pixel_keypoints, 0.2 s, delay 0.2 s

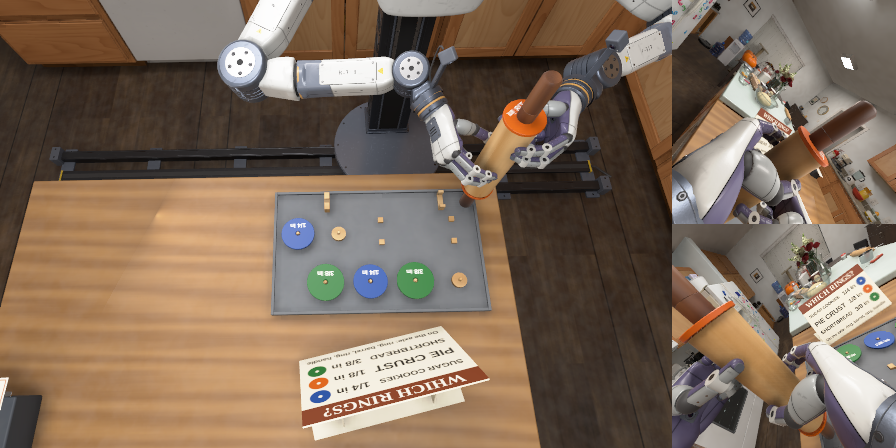R 289 -119 768, 91 38 17, -31 89 -33, 56, tips 15 11 124, 24 83 125, 6 82 125, -10 40 66, -22 39 60. L 297 -148 689, -98 19 -6, -20 -91 35, 52, tips 15 -14 124, 24 -82 126, 7 -82 125, -10 -43 56, -22 -42 51. Base. Camera 880, 0 -35 -94

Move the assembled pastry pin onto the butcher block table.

R598363500656384496650423504t503542488i498477496m499477494r500500495l501501496 L741350503669347499681390507t501460488i498521496m500521495r500501500l500500500 B500500500
